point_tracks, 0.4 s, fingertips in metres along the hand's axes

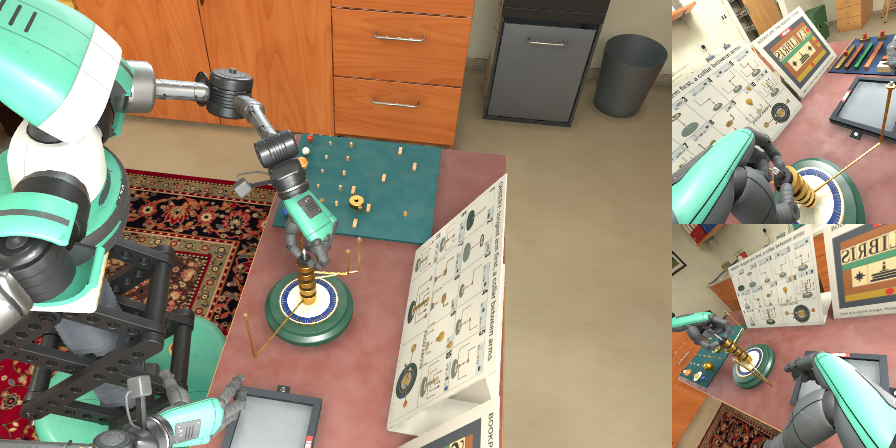R -214 249 1054, -14 -33 94, 97 16 19, 96, tips 15 -12 123, 21 106 124, 4 106 125, -13 107 122, -28 104 102. L -57 72 1231, -11 77 63, -76 -47 45, 8, tips 18 -30 106, 18 -63 108, 6 -44 67, -10 -41 60, -22 -40 54. Base. Camera 1869, -2 -67 -74
0: (197.3, 424.2, 0.942)
1: (165.0, 374.3, 1.042)
2: (237.9, 382.4, 1.065)
3 thumb: (0.015, -0.012, 0.123)
4 index: (0.021, 0.106, 0.124)
5 middle: (0.004, 0.106, 0.125)
6 ring: (-0.013, 0.107, 0.122)
7 little: (-0.028, 0.104, 0.102)
10: (309.9, 211.7, 1.155)
11: (299.0, 257.9, 1.237)
12: (310.1, 265.4, 1.225)
13 thumb: (0.018, -0.030, 0.106)
14 index: (0.018, -0.063, 0.108)
15 middle: (0.006, -0.044, 0.067)
16 ring: (-0.010, -0.041, 0.060)
17 little: (-0.022, -0.040, 0.054)
base: (0.000, 0.000, 0.000)

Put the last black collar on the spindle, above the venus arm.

0: (197.2, 424.2, 0.941)
1: (164.9, 374.3, 1.042)
2: (237.8, 382.3, 1.065)
10: (309.9, 212.1, 1.156)
11: (298.4, 257.8, 1.239)
12: (310.9, 266.3, 1.224)
13 thumb: (0.018, -0.027, 0.107)
14 index: (0.018, -0.065, 0.108)
15 middle: (0.006, -0.044, 0.066)
16 ring: (-0.010, -0.042, 0.059)
17 little: (-0.021, -0.040, 0.054)
